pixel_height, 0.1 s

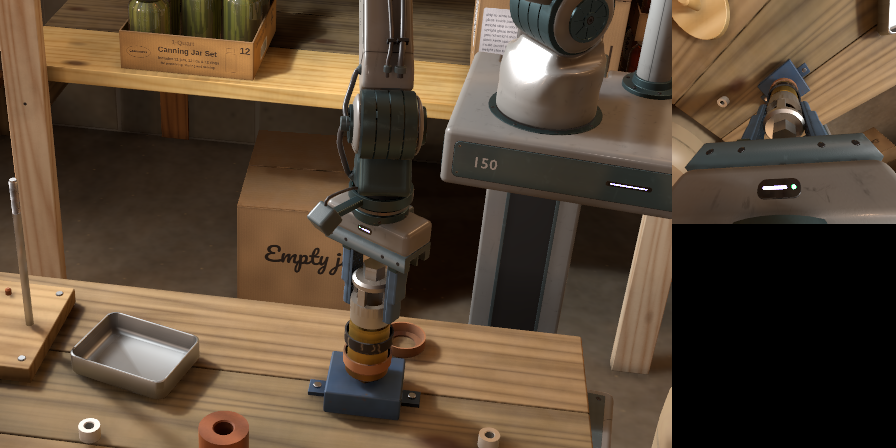R 76 740 1038, 0 100 -1, -77 0 64, 46. Base. Camera 879, 3 52 85, 100 -5 0

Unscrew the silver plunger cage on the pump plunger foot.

R370298140500501500490 B500500500
